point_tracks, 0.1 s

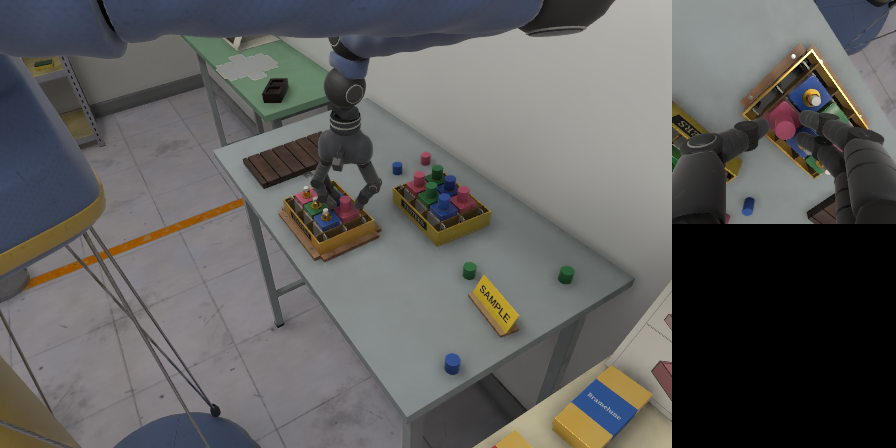R 22 -55 1078, 2 75 66, -96 -17 22, 34, tips 0 -29 177, 15 27 178, -15 27 178. Base. Camera 748, -8 -76 -65
0: (344.7, 151.7, 0.998)
1: (357.2, 199.9, 1.072)
2: (333.4, 196.0, 1.084)
3: (0.000, -0.029, 0.177)
4: (0.015, 0.027, 0.178)
5: (-0.015, 0.027, 0.178)
base: (0.000, 0.000, 0.000)

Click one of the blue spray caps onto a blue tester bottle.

0: (344.5, 147.0, 0.992)
1: (358.8, 196.2, 1.064)
2: (331.2, 191.7, 1.078)
3: (0.000, -0.036, 0.177)
4: (0.015, 0.035, 0.178)
5: (-0.015, 0.035, 0.178)
